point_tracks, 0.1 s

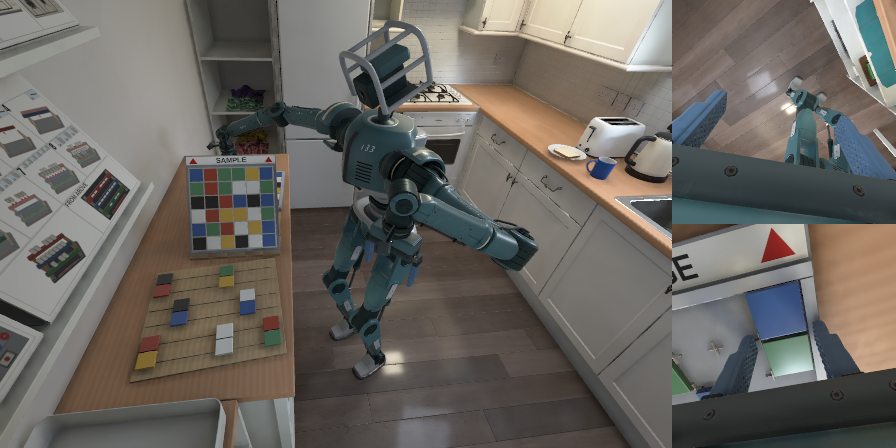R -522 -257 1647, -3 78 62, -7 -63 78, 57. L 130 109 805, -4 78 62, -76 -42 49, 110. Base. Camera 876, 4 -78 -62
0: (226.4, 149.6, 1.572)
1: (229.1, 175.6, 1.617)
2: (231.8, 167.8, 1.677)
10: (395.4, 229.6, 0.731)
11: (366.6, 255.0, 0.837)
12: (411.4, 281.1, 0.773)
base: (0.000, 0.000, 0.000)

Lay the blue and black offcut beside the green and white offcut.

0: (226.2, 149.0, 1.570)
1: (229.0, 175.1, 1.615)
2: (231.7, 167.4, 1.675)
10: (395.5, 229.6, 0.731)
11: (366.6, 255.0, 0.837)
12: (411.4, 281.0, 0.774)
